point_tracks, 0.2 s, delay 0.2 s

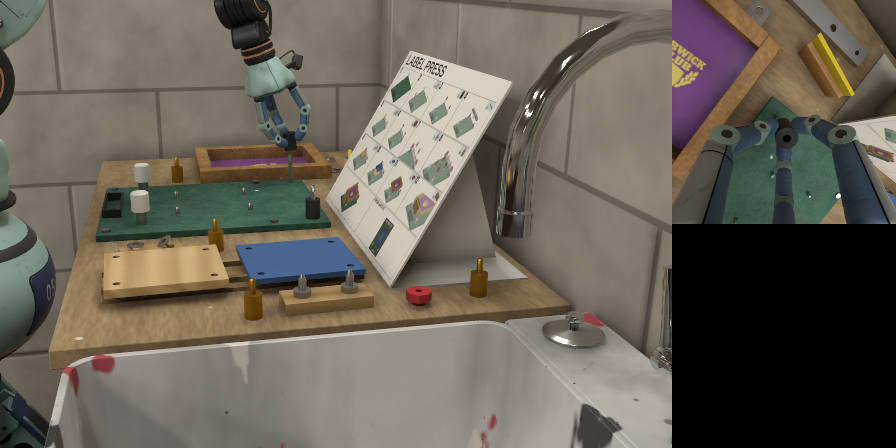R -89 -164 1466, 31 88 36, 37 23 -90, 18, tips 0 -15 147, 15 9 146, -16 9 146. Base. Camera 391, 1 -95 -30
0: (265.6, 74.3, 1.423)
1: (284.3, 133.8, 1.483)
2: (290.8, 136.5, 1.449)
3: (0.000, -0.015, 0.147)
4: (0.015, 0.009, 0.146)
5: (-0.016, 0.009, 0.146)
base: (0.000, 0.000, 0.000)

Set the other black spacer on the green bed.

0: (269.1, 76.1, 1.426)
1: (285.9, 137.0, 1.478)
2: (289.9, 138.7, 1.458)
3: (0.000, -0.005, 0.141)
4: (0.003, 0.001, 0.140)
5: (-0.003, 0.001, 0.139)
